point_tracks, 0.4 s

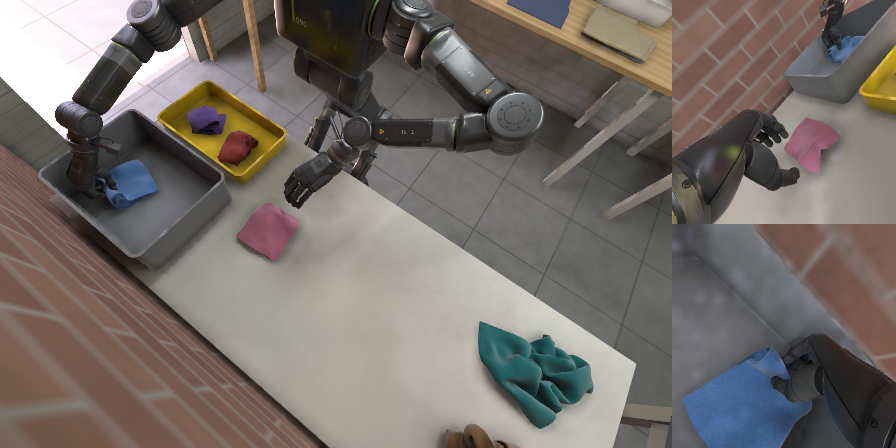R -655 -97 934, -1 31 95, -47 84 -28, 6, tips 21 37 124, 21 59 126, 4 55 126, -12 50 122, -28 51 109. L -89 -84 851, -28 51 81, 81 -32 49, 49, tips 15 -15 124, 21 -79 125, 4 -80 126, -13 -79 121, -27 -82 109. Base. Camera 892, 7 -42 -90
0: (76.4, 170.1, 0.820)
1: (110.6, 185.9, 0.938)
2: (104.7, 193.1, 0.931)
3: (0.021, 0.037, 0.124)
4: (0.021, 0.059, 0.126)
5: (0.004, 0.055, 0.126)
6: (-0.012, 0.050, 0.122)
7: (-0.028, 0.051, 0.109)
10: (311.1, 160.3, 0.754)
11: (312.2, 187.3, 0.868)
12: (289.4, 194.7, 0.834)
13: (0.015, -0.015, 0.124)
14: (0.021, -0.079, 0.125)
15: (0.004, -0.080, 0.126)
16: (-0.013, -0.079, 0.121)
17: (-0.027, -0.082, 0.109)
base: (0.000, 0.000, 0.000)

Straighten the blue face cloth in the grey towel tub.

0: (75.4, 170.0, 0.818)
1: (109.6, 186.9, 0.936)
2: (101.1, 196.2, 0.925)
3: (0.013, 0.031, 0.125)
4: (0.021, 0.062, 0.125)
5: (0.004, 0.063, 0.126)
6: (-0.012, 0.063, 0.122)
7: (-0.028, 0.061, 0.109)
10: (311.1, 160.3, 0.754)
11: (312.3, 187.4, 0.868)
12: (289.3, 194.7, 0.834)
16: (-0.013, -0.079, 0.122)
17: (-0.027, -0.081, 0.109)
